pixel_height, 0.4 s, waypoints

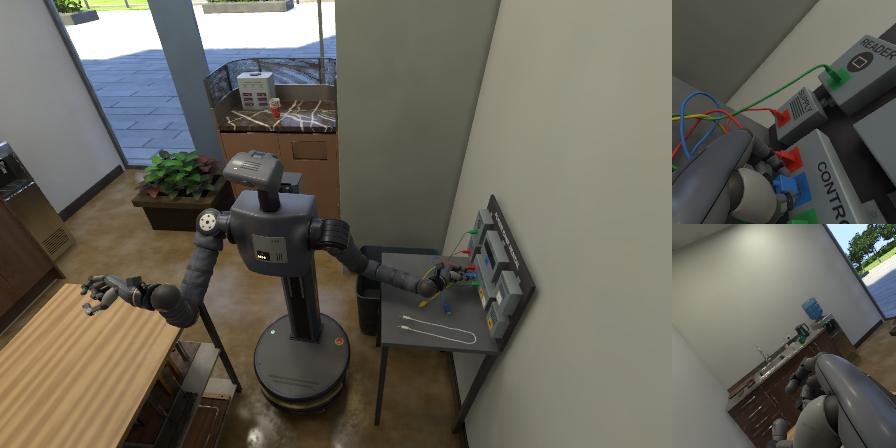R -699 692 558, -86 16 -48, -51 -23 83, 17, tips 17 24 106, 17 69 107, 6 43 74, -10 41 66, -21 39 60. L 518 1051 942, 98 16 -6, -4 -15 -99, 4, tips 12 -35 124, 15 -65 126, 6 -44 73, -10 -43 56, -22 -42 51. Base. Camera 1142, -2 63 78, 100 3 0

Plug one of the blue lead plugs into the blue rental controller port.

R080301450500500500501t499501500i499500500m500500500r500500500l500500500 L469274094502498500496t506478491i504524491m500503506r500500500l500500501 B500500500
